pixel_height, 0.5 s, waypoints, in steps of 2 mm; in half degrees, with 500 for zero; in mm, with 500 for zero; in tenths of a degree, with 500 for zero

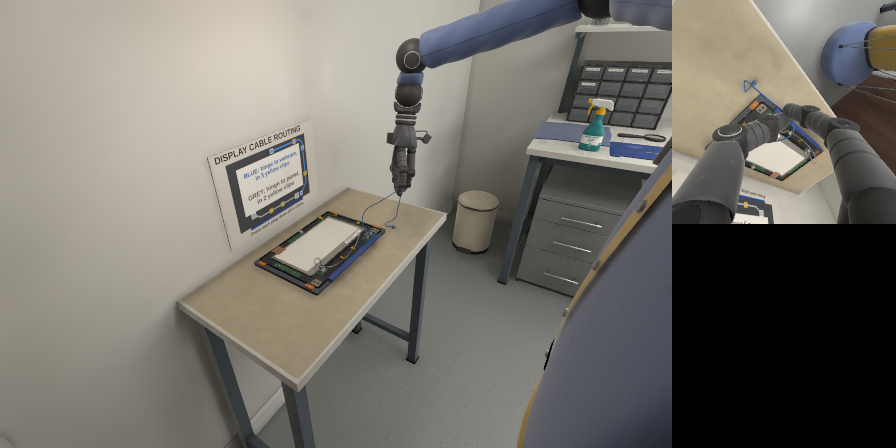R 168 466 969, -11 96 -25, 16 -23 -96, 17, tips 0 -5 175, 15 8 176, -15 61 178. Base. Camera 1468, -3 52 85, 100 5 0

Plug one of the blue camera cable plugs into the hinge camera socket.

R398167529505534492498t500501499i500499499m500501500 B500500500
